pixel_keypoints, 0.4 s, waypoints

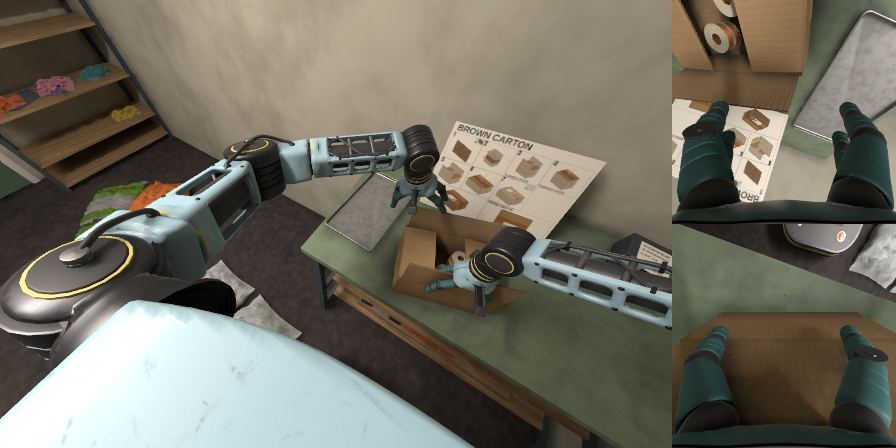R 309 167 588, 2 54 84, -96 -22 17, 112, tips 18 -66 131, 19 66 131, -19 66 131, -19 -66 131. L 228 -64 633, 32 36 88, -91 -14 39, 112, tips 19 66 131, 19 -66 132, -19 -66 131, -19 66 131. Base. Head 29 54. Camera 694, 0 -58 -82

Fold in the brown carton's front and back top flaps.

R641570503645606503592585502t500500500i500500500m500499501r500504501 L577436605556463585602469592t500500500i500500500m500500500r500500500 B500500500
